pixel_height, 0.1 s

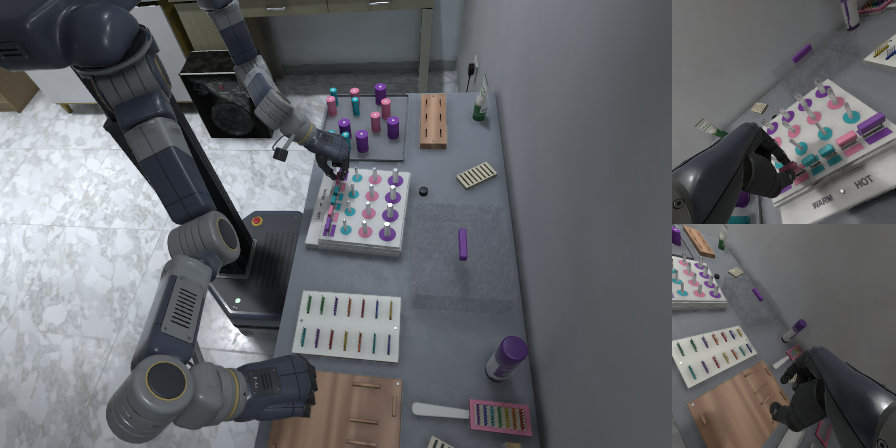R -145 634 139, 0 100 0, 95 0 31, 17, tips 15 24 124, 15 69 126, 6 44 74, -10 40 66, -21 39 60. L -92 792 689, 5 100 -1, -99 5 16, 0, tips 16 -37 124, 16 -56 126, 7 -45 63, -10 -43 56, -22 -42 51. Base. Camera 881, -10 82 56, 99 12 0

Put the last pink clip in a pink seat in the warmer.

R291388246500500500499t500500500i500500500m500500499r500500500l500500500 L337176083500500500501t502489497i501512496m500500500r500501501l501500500 B500500500
